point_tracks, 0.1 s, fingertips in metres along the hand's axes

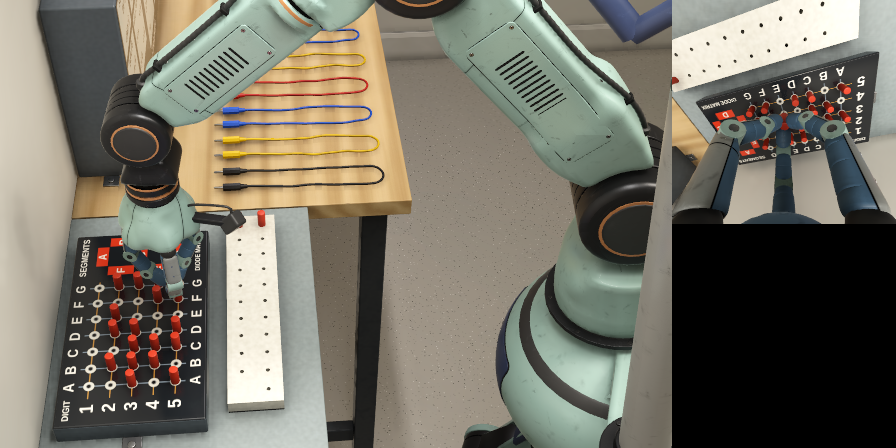R -203 66 1224, 0 69 72, -65 55 -53, 4, tips 0 -10 145, 10 6 145, -8 4 145. Base. Camera 1036, 1 -70 -72
0: (155.9, 208.0, 1.138)
1: (176.3, 271.3, 1.231)
2: (161.6, 282.8, 1.218)
3 thumb: (0.000, -0.010, 0.145)
4 index: (0.010, 0.006, 0.145)
5 middle: (-0.008, 0.004, 0.145)
base: (0.000, 0.000, 0.000)

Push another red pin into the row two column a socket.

0: (124.6, 238.1, 1.109)
1: (149.5, 299.4, 1.203)
2: (129.9, 314.9, 1.187)
3 thumb: (0.000, 0.008, 0.134)
4 index: (-0.015, -0.008, 0.127)
5 middle: (0.015, -0.008, 0.128)
